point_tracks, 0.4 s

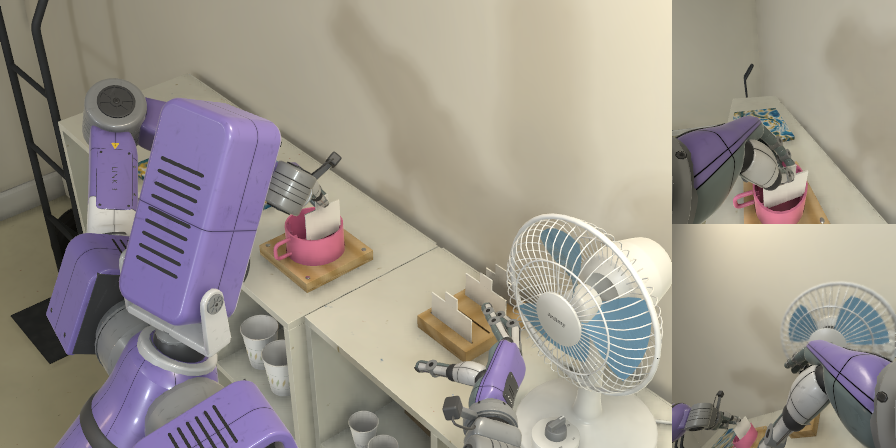R 159 152 1468, -50 -31 81, 77 -58 25, 96, tips 15 -12 123, 21 106 124, 4 106 125, -13 107 122. L -28 -43 1957, 48 41 77, 57 53 -63, 0, tips 16 -40 124, 24 -54 125, 6 -53 126, -10 -43 55. Camera 2168, -5 -81 -58
0: (513.7, 377.0, 1.371)
1: (423.1, 365.8, 1.453)
2: (489.2, 312.0, 1.483)
3: (0.015, -0.012, 0.123)
4: (0.021, 0.106, 0.124)
5: (0.004, 0.106, 0.125)
6: (-0.013, 0.107, 0.122)
10: (283.1, 168.0, 1.864)
11: (321.9, 201.6, 1.951)
12: (315.6, 195.6, 1.964)
13: (0.016, -0.040, 0.124)
14: (0.024, -0.054, 0.125)
15: (0.006, -0.053, 0.126)
16: (-0.010, -0.043, 0.055)

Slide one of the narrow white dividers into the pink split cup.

0: (513.7, 377.1, 1.371)
1: (423.1, 365.8, 1.453)
2: (489.1, 312.1, 1.483)
10: (284.6, 182.4, 1.881)
11: (323.1, 215.1, 1.968)
12: (316.7, 209.0, 1.981)
13: (0.018, -0.052, 0.120)
14: (0.023, -0.050, 0.124)
15: (0.005, -0.046, 0.123)
